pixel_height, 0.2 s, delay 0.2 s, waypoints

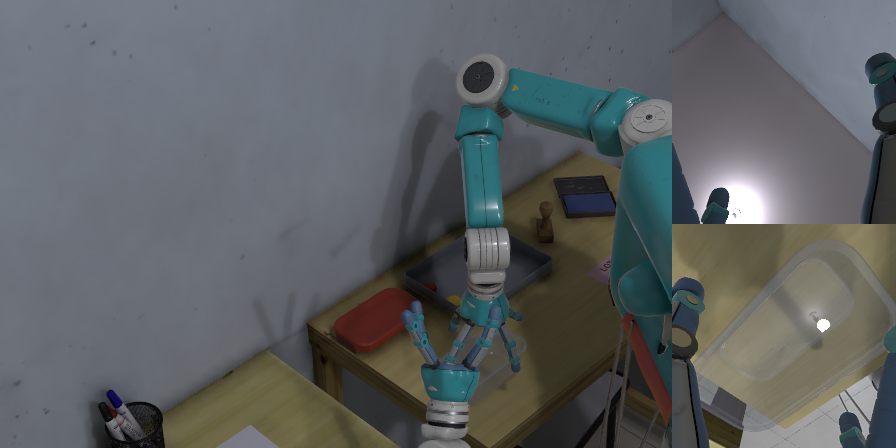R 194 1324 1473, 0 100 0, 68 0 -74, 126, tips 0 -73 124, 94 0 110, 0 73 123, -96 0 108. L 118 1028 1220, 11 -76 64, -70 40 60, 126, tips 0 73 123, 96 0 109, 0 -73 123, -96 0 108. Camera 1402, -3 58 81, 100 5 0

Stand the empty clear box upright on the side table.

R488290178t500500500i502500497m500500500r499500499 L454310375t500500500i499500501m500500500r500500500
